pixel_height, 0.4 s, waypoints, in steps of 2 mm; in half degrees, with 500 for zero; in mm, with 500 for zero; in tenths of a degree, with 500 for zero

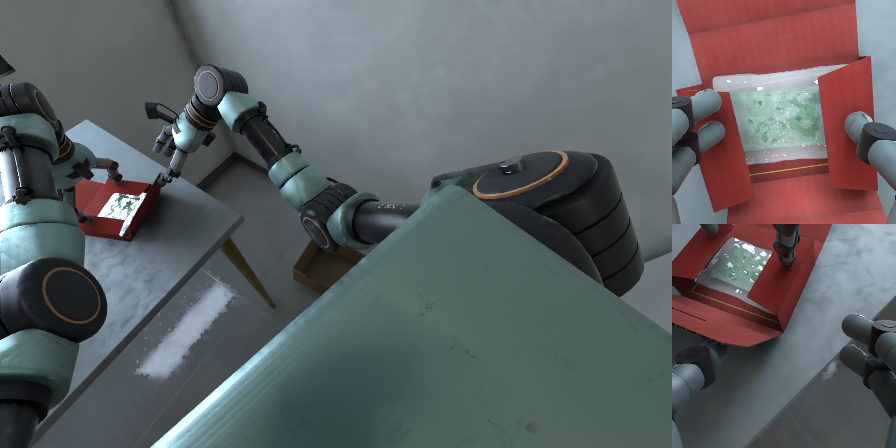R -381 478 428, -74 64 -21, -28 0 96, 75, tips 0 -47 145, 12 46 147, -12 46 147. L -508 501 355, -20 98 5, 36 3 93, 82, tips 0 50 145, 12 -49 147, -12 -49 147. Base. Camera 1336, 0 87 50, 100 0 0

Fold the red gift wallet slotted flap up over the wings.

R163164429500500500499t500500500i500499500m500500500 L099197417500500500499t500499500i500500500m500499500 B500500500
